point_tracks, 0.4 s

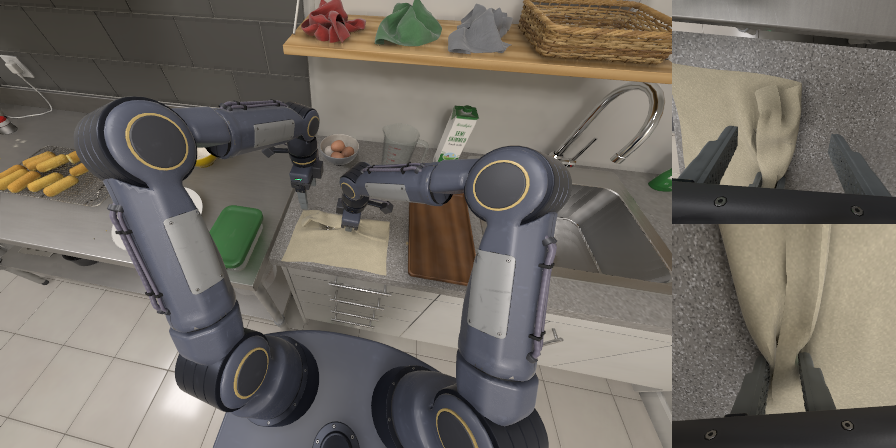R 43 -2 764, -4 44 90, -19 88 -44, 26. L -79 -89 706, 0 59 81, 19 -79 58, 82. Base. Head 11 54. Camera 636, 0 -59 -81
0: (352.9, 202.8, 0.657)
1: (349.9, 216.1, 0.774)
2: (347.6, 229.0, 0.754)
10: (303.2, 159.0, 0.609)
11: (311.9, 180.0, 0.736)
12: (302.9, 205.5, 0.676)
base: (0.000, 0.000, 0.000)
head: (0.199, 0.937)

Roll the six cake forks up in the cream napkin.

0: (351.1, 211.1, 0.644)
1: (349.9, 215.7, 0.765)
2: (347.6, 229.0, 0.755)
10: (303.2, 159.0, 0.609)
11: (311.9, 180.0, 0.736)
12: (302.8, 205.5, 0.676)
